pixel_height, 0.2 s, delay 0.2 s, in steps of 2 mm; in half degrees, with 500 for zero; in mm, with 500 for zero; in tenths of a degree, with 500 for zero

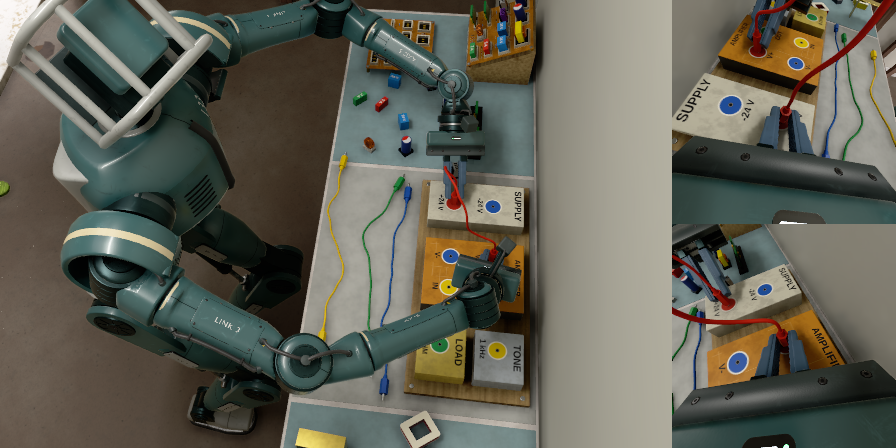R 231 1200 656, 27 61 75, 94 -1 -33, 14. L 173 1198 804, -3 61 -79, -100 1 4, 14. Base. Camera 2070, -4 85 52, 100 5 0

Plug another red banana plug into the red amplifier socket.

R489264421495500504487 L453198423506500502487
